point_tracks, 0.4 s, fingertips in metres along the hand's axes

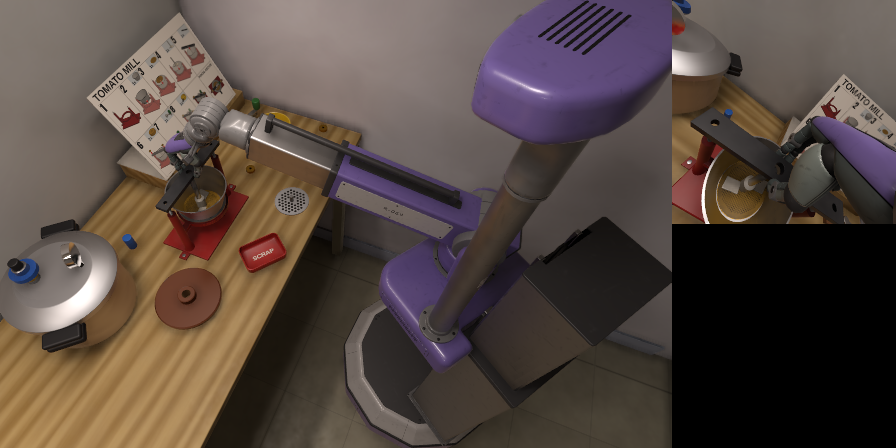R -379 -137 1084, -1 57 82, -92 -32 22, 28, tips 15 24 122, 23 66 123, 6 67 123, -8 29 64, -17 31 57. Base. Camera 1069, 2 -54 -84
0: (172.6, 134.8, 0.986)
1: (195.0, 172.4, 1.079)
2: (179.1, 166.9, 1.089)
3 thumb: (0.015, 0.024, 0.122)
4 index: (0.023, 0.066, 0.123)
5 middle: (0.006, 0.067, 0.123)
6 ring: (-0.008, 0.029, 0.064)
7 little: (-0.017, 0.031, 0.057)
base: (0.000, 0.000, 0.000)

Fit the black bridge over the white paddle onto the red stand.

0: (170.6, 133.5, 0.989)
1: (192.2, 170.6, 1.082)
2: (181.6, 167.1, 1.090)
3 thumb: (0.015, 0.034, 0.120)
4 index: (0.022, 0.061, 0.122)
5 middle: (0.006, 0.062, 0.121)
6 ring: (-0.008, 0.029, 0.063)
7 little: (-0.016, 0.031, 0.057)
